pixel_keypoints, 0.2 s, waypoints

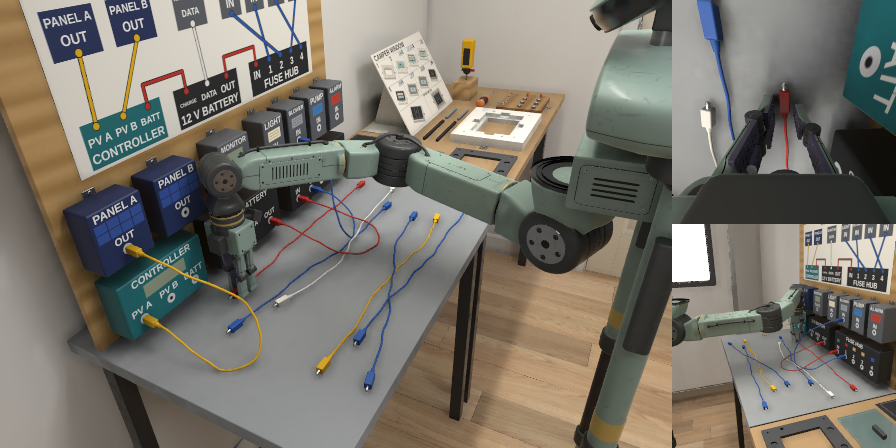R -197 122 1053, 6 86 50, -84 -23 49, 24. Base. Camera 648, -6 -86 -51

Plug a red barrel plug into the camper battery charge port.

R401498512412584496396574496 B501500500
